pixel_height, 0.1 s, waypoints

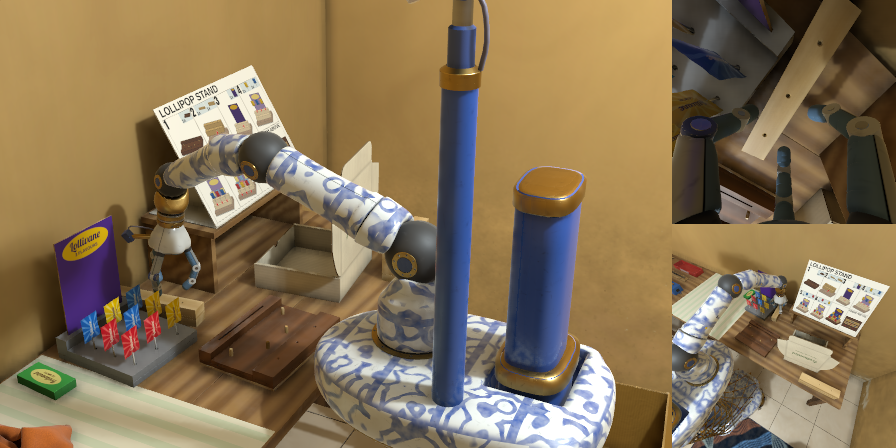R -382 959 1720, -12 99 -3, 35 7 93, 63, tips 0 -41 146, 34 19 146, -34 20 146. Base. Camera 1038, 0 43 90, 100 0 0

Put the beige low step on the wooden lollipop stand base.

R167283077500500500509t500497500i504503500m496503500 B500500500
